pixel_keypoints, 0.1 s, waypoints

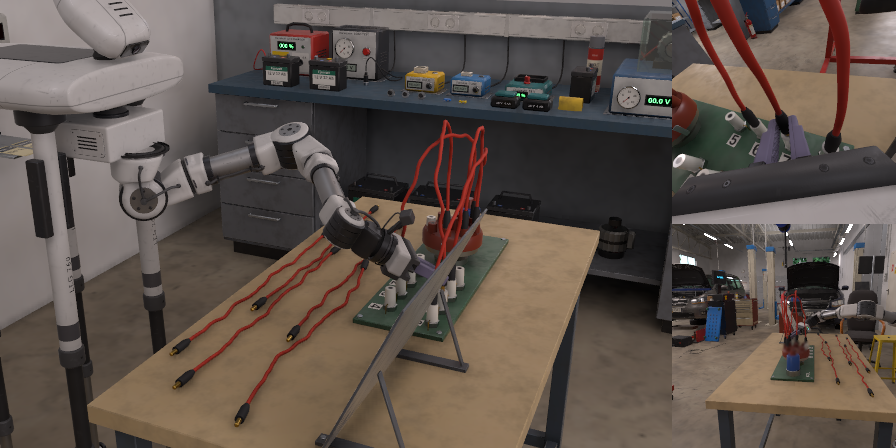R 208 104 1574, 86 43 26, 10 36 -93, 14. Base. Camera 1566, 0 -94 -35

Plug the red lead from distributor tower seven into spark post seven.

R552552504601587501603593509 B500500500
